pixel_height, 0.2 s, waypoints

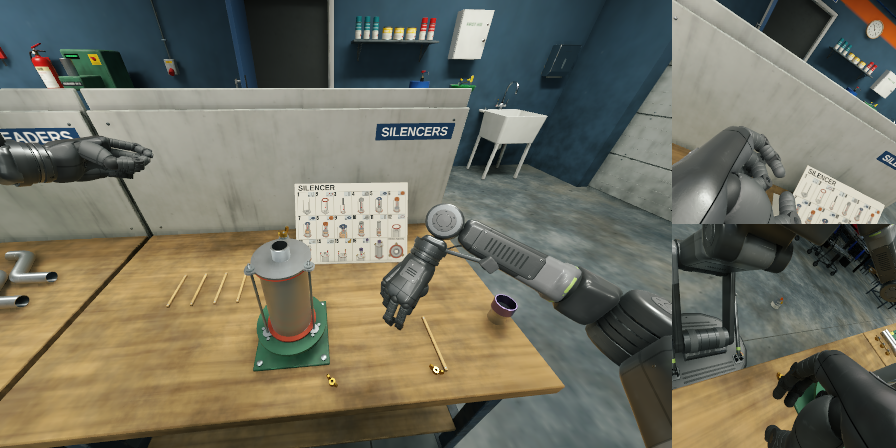R 149 456 310, -1 100 1, -75 0 -66, 27, tips 15 26 124, 24 68 126, 6 68 125, -10 40 65, -21 39 59. L -360 158 453, 85 34 40, 42 0 -91, 7, tips 18 -31 107, 18 -63 108, 7 -44 74, -10 -40 66, -22 -39 59. Base. Head -5 31. Camera 627, 0 56 83, 100 -1 0

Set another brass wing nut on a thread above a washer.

R415331130500488500501t500500500i500500500m500500500r500500500l500500500 L153159469500500500501t500500500i501500500m500500500r500500500l500500500 B500500500 E500500
